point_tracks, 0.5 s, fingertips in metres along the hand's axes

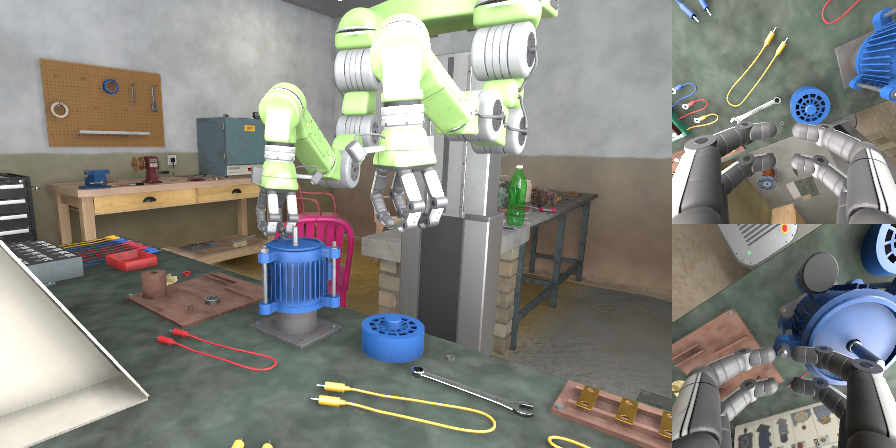R -124 24 874, -9 99 15, 39 17 -91, 15, tips 18 -16 131, 18 15 130, -18 15 131, -18 -15 130. L 105 8 649, 7 97 22, -41 -18 89, 15, tips 18 15 131, 18 -15 130, -18 -16 131, -18 16 131. Base. Camera 356, 1 -98 -18
0: (277.5, 175.0, 0.856)
1: (271.3, 233.1, 0.890)
2: (275.7, 236.5, 0.858)
3 thumb: (0.018, -0.016, 0.131)
4 index: (0.018, 0.015, 0.130)
5 middle: (-0.018, 0.015, 0.131)
6 ring: (-0.018, -0.015, 0.130)
10: (402.7, 146.9, 0.623)
11: (399.1, 226.0, 0.665)
12: (412.0, 230.3, 0.634)
13 thumb: (0.018, 0.015, 0.131)
14 index: (0.018, -0.015, 0.130)
15 middle: (-0.018, -0.016, 0.131)
16 ring: (-0.018, 0.016, 0.131)
base: (0.000, 0.000, 0.000)

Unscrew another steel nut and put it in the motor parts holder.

0: (279.0, 174.7, 0.864)
1: (283.2, 231.7, 0.905)
2: (269.8, 234.1, 0.880)
6 ring: (-0.018, -0.014, 0.130)
10: (402.8, 146.7, 0.623)
11: (399.1, 225.9, 0.665)
12: (412.2, 230.2, 0.634)
14 index: (0.018, -0.015, 0.131)
15 middle: (-0.018, -0.015, 0.131)
16 ring: (-0.018, 0.015, 0.131)
